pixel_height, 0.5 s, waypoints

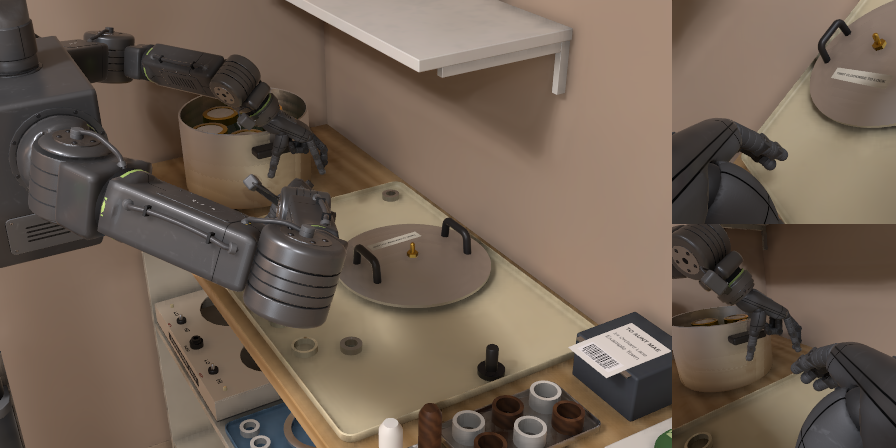R -121 675 1265, -56 66 50, 51 -20 84, 81, tips 12 -20 98, 17 98 99, 3 99 100, -10 99 97, -23 94 81. L -94 710 1487, 0 100 0, -98 0 -20, 80, tips 13 7 104, 20 -85 106, 6 -86 105, -9 -34 56, -18 -32 50. Base. Camera 832, -2 49 87, 100 3 0

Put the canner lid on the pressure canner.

R299231097492504431500t500500500i500500500m500500500r500500500l499502498 L296169122500500500499t500500500i500500500r500500500l500500499 B500500500
